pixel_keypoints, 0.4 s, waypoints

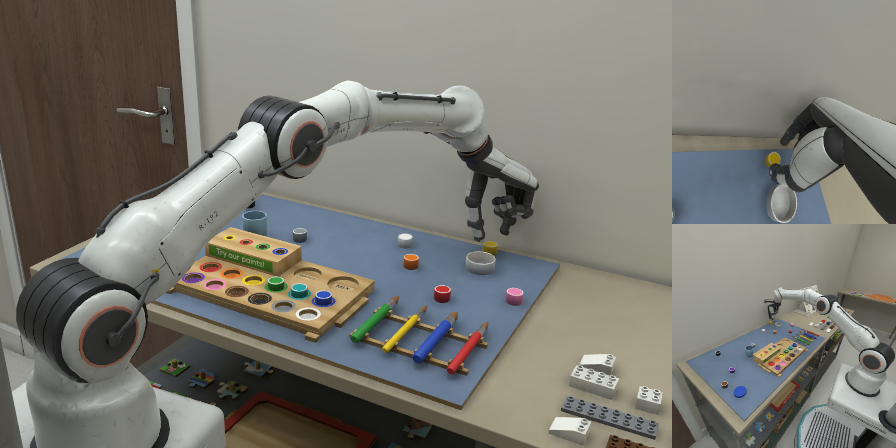R 315 9 1499, -1 91 41, 89 -18 43, 24, tips 21 35 176, 22 98 178, 9 62 105, -14 57 94, -30 56 85. Base. Camera 677, 1 -91 -41

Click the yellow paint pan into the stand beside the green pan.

R659438505645524505660519504t500500501i500498499m500500500l500500500 B500500500
